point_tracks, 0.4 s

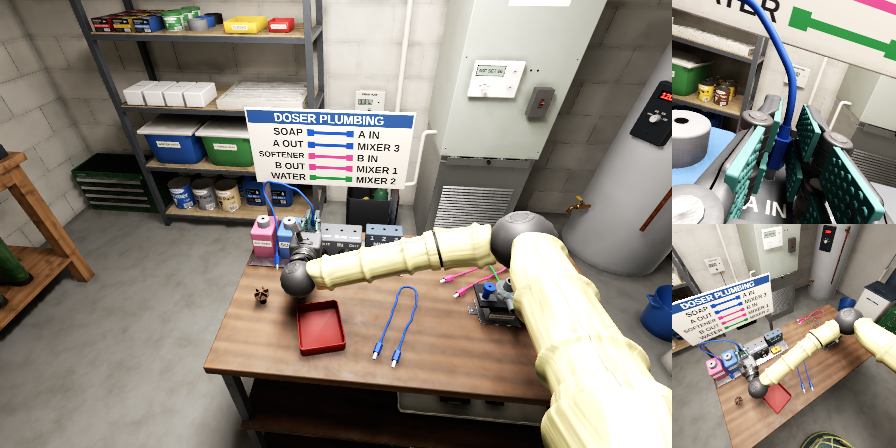R -68 -12 956, 9 -62 78, 100 6 -7, 15. Camera 733, 0 -78 -63
0: (305.2, 246.6, 0.863)
1: (305.9, 218.7, 0.958)
2: (317.7, 219.4, 0.955)

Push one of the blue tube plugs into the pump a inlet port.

0: (305.4, 248.2, 0.867)
1: (308.6, 220.4, 0.961)
2: (315.3, 220.8, 0.960)
